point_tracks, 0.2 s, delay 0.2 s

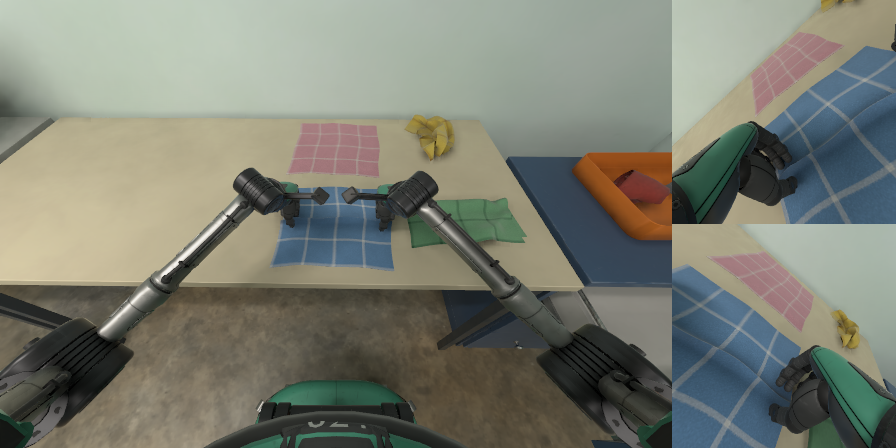R 115 -13 626, 0 61 79, 5 -79 61, 24, tips 15 23 124, 21 61 125, 4 62 125, -13 55 122, -28 59 109. L -109 -18 630, 0 61 79, -4 79 -61, 18, tips 14 -27 125, 21 -62 125, 4 -59 125, -12 -58 122, -28 -61 110. Base. Head 0 45. Camera 1283, 0 -61 -79
0: (388.9, 183.0, 0.531)
1: (381.1, 225.0, 0.613)
2: (379.9, 211.4, 0.639)
3: (0.015, 0.023, 0.124)
4: (0.021, 0.061, 0.125)
5: (0.004, 0.062, 0.125)
6: (-0.013, 0.055, 0.122)
7: (-0.028, 0.059, 0.109)
10: (284.3, 180.8, 0.535)
11: (290.9, 221.8, 0.619)
12: (293.1, 210.2, 0.642)
13: (0.014, -0.027, 0.125)
14: (0.021, -0.062, 0.125)
15: (0.004, -0.059, 0.125)
16: (-0.012, -0.058, 0.122)
17: (-0.028, -0.061, 0.110)
base: (0.000, 0.000, 0.000)
head: (0.001, 0.786)

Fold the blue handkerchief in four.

0: (388.3, 185.6, 0.538)
1: (380.9, 226.0, 0.621)
2: (379.9, 214.6, 0.644)
3: (0.015, 0.022, 0.125)
4: (0.021, 0.053, 0.125)
5: (0.004, 0.054, 0.125)
6: (-0.013, 0.048, 0.121)
7: (-0.028, 0.051, 0.109)
10: (284.7, 183.2, 0.542)
11: (291.4, 220.9, 0.630)
12: (292.6, 214.9, 0.643)
13: (0.015, -0.035, 0.124)
15: (0.004, -0.050, 0.125)
16: (-0.012, -0.050, 0.122)
17: (-0.028, -0.051, 0.110)
